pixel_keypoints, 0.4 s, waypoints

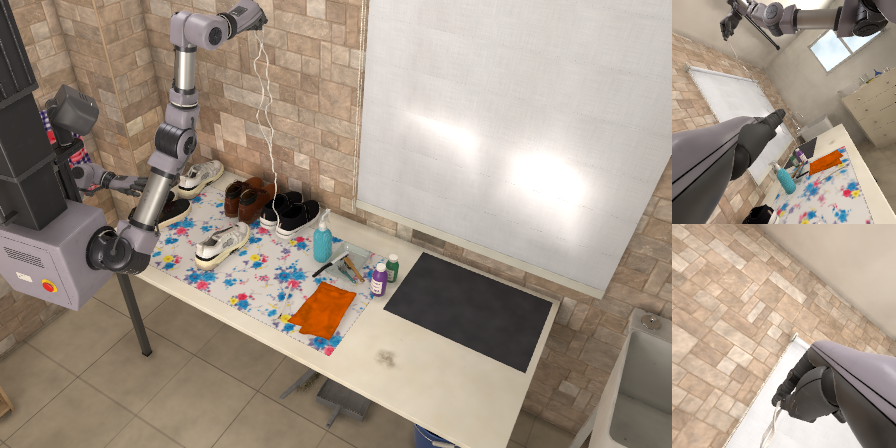R -217 -547 1516, 37 11 92, 41 -91 -5, 0, tips 10 48 122, 20 42 123, 5 45 63, -12 43 56, -28 40 51. L -705 -72 2005, 58 74 35, -78 37 51, 28, tips 56 -104 74, 30 -140 101, 5 -153 102, -20 -145 97, -44 -122 86. Base. Camera 2333, 2 -77 -64

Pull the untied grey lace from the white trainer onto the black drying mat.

R398173500t506512495i499488494r500499501l500500500 L285432500305472499311466501t499500500i500497496m500500500r500500500l500500499 B502488500
